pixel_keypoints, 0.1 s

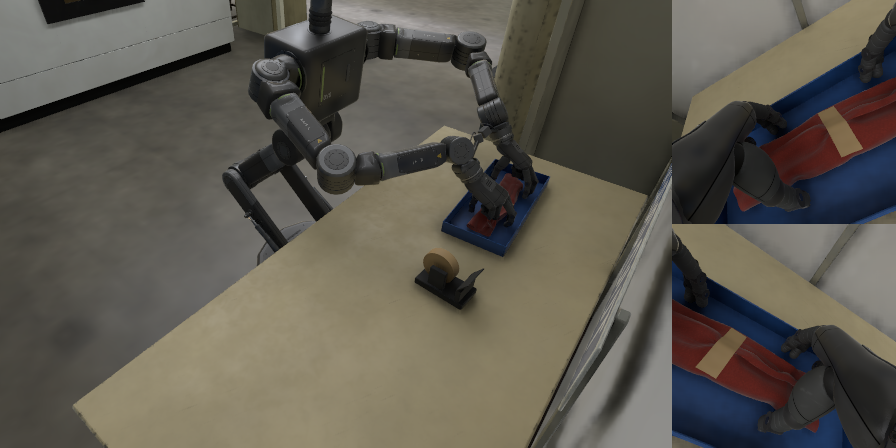R 416 -26 1227, 13 68 72, 81 35 -47, 85, tips 15 -3 125, 24 97 125, 6 97 125, -10 40 66, -21 39 59. L 505 -104 1322, -8 86 51, -81 -35 47, 85, tips 15 3 124, 24 -97 125, 6 -96 125, -10 -40 66, -21 -39 59. Base. Camera 1592, 0 -76 -64

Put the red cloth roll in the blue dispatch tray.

R657433497635474496669491499t500500500i500500500m500500500r500500500l501500500 L682386497652434499691453496t500500500i500500500m500500500r500500500l501500500 B500500500
